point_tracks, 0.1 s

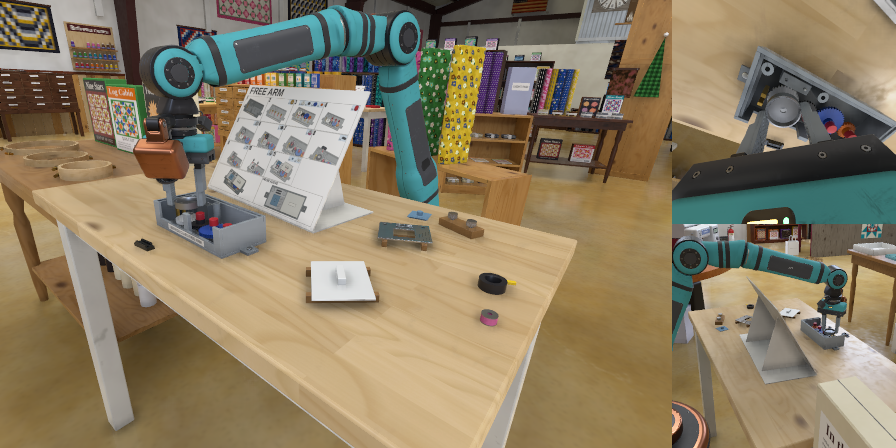R -288 -49 695, -3 93 36, 100 3 2, 46. Base. Camera 277, 4 -93 -36
0: (177.8, 134.1, 0.652)
1: (168.3, 197.2, 0.695)
2: (202.6, 198.2, 0.696)
base: (0.000, 0.000, 0.000)

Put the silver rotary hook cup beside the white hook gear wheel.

0: (178.7, 143.3, 0.658)
1: (171.8, 205.4, 0.701)
2: (200.7, 206.3, 0.702)
